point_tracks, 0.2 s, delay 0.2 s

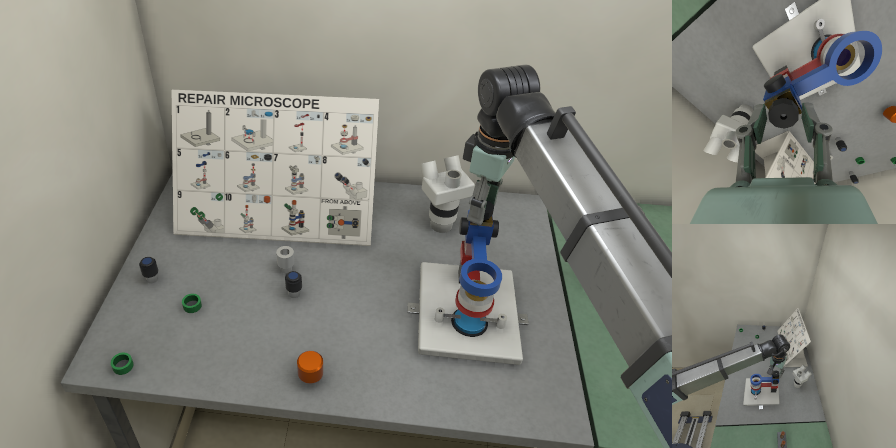R 257 -31 1057, 0 74 67, -55 56 -62, 46. Base. Camera 891, 1 -74 -67
0: (494.3, 148.7, 0.976)
1: (489.3, 195.4, 1.077)
2: (474.2, 215.9, 1.036)
base: (0.000, 0.000, 0.000)

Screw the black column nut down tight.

0: (494.5, 149.3, 0.975)
1: (471.2, 194.8, 1.078)
2: (493.8, 217.2, 1.034)
